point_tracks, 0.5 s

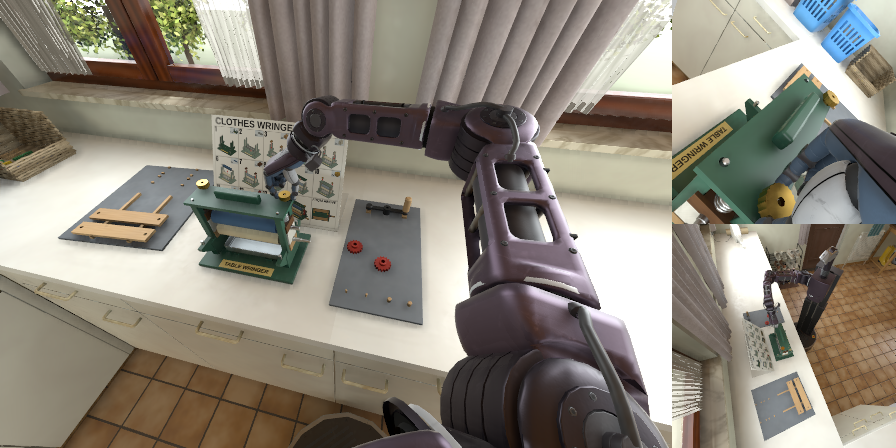R -119 -66 553, 0 69 72, -99 -8 8, 15, tips 12 19 105, 12 57 106, 5 36 62, -8 34 56, -18 33 50. Base. Head -28 46. Camera 560, 0 -69 -72
0: (273.4, 145.5, 0.467)
1: (290.5, 194.7, 0.552)
2: (275.6, 193.5, 0.555)
3: (0.012, 0.019, 0.105)
4: (0.012, 0.057, 0.106)
5: (0.005, 0.036, 0.062)
6: (-0.008, 0.034, 0.056)
7: (-0.018, 0.033, 0.050)
base: (0.000, 0.000, 0.000)
head: (-0.487, 0.803)

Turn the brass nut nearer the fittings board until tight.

0: (273.2, 145.4, 0.467)
1: (287.2, 194.5, 0.552)
2: (278.8, 193.6, 0.554)
3: (0.016, 0.053, 0.091)
4: (0.019, 0.022, 0.089)
5: (0.005, 0.037, 0.058)
6: (-0.008, 0.034, 0.052)
7: (-0.017, 0.033, 0.047)
